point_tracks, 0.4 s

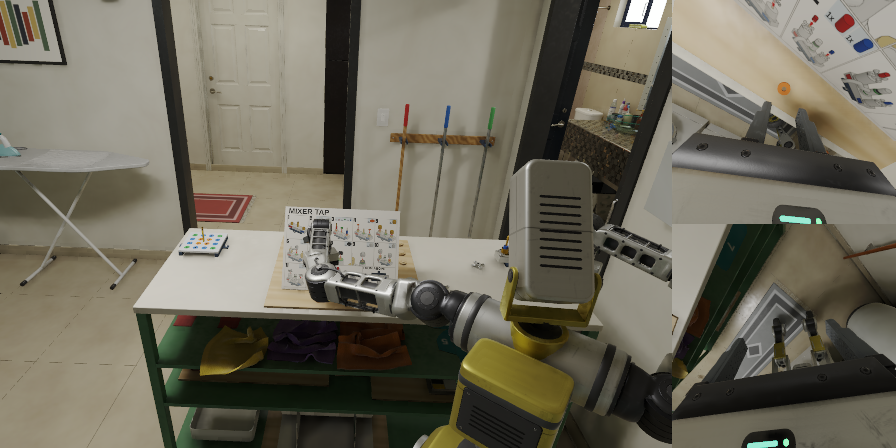R 605 195 1151, -3 90 44, 78 30 -55, 110. L -53 202 1486, -3 90 44, 93 -14 34, 35. Base. Camera 927, 3 -90 -44
0: (576.0, 257.7, 1.098)
1: (538.0, 287.4, 1.187)
2: (590.6, 306.7, 1.115)
10: (320.0, 251.5, 1.433)
11: (327.1, 280.7, 1.495)
12: (311.9, 283.6, 1.476)
base: (0.000, 0.000, 0.000)

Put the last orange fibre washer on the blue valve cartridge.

0: (576.0, 257.8, 1.098)
1: (538.1, 287.5, 1.187)
2: (590.6, 306.7, 1.115)
10: (318.6, 251.4, 1.442)
11: (325.7, 280.2, 1.505)
12: (310.6, 283.2, 1.486)
